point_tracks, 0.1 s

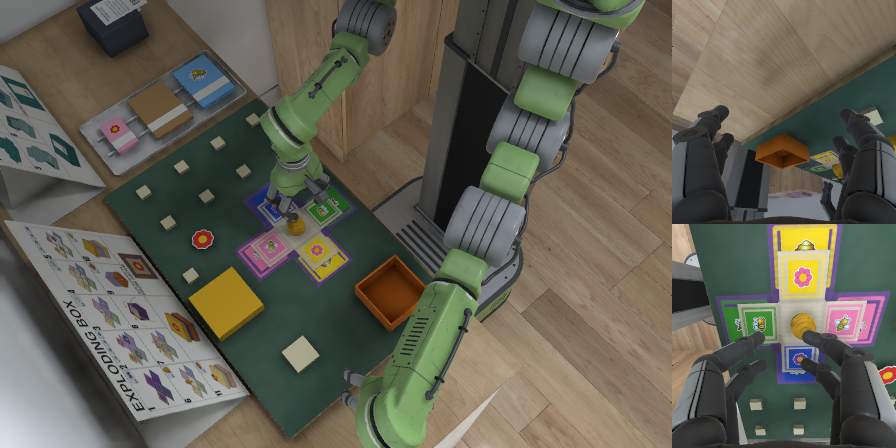R -70 -46 1314, 3 46 89, -77 57 -28, 41, tips 18 -28 147, 18 29 147, -18 28 146, -18 -28 147. L 88 276 1130, 6 6 100, -100 -7 7, 124, tips 18 70 147, 18 -70 147, -18 -70 147, -18 70 147. Base. Camera 2085, -3 -46 -89
0: (294.3, 167.1, 1.207)
1: (311.3, 191.1, 1.322)
2: (286.9, 208.6, 1.305)
3: (0.018, -0.028, 0.147)
4: (0.018, 0.029, 0.147)
5: (-0.018, 0.028, 0.146)
6: (-0.018, -0.028, 0.147)
10: (388.1, 400.8, 1.010)
11: (344.4, 382.3, 1.134)
12: (429.9, 389.7, 1.125)
13: (0.018, 0.070, 0.147)
14: (0.018, -0.070, 0.147)
15: (-0.018, -0.070, 0.147)
16: (-0.018, 0.070, 0.147)
base: (0.000, 0.000, 0.000)

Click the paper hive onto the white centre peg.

0: (294.2, 169.5, 1.211)
1: (311.4, 193.0, 1.326)
2: (286.9, 210.7, 1.310)
5: (-0.018, 0.028, 0.147)
6: (-0.018, -0.029, 0.147)
10: (387.9, 401.0, 1.010)
11: (344.3, 382.6, 1.135)
12: (429.6, 390.0, 1.125)
16: (-0.018, 0.069, 0.147)
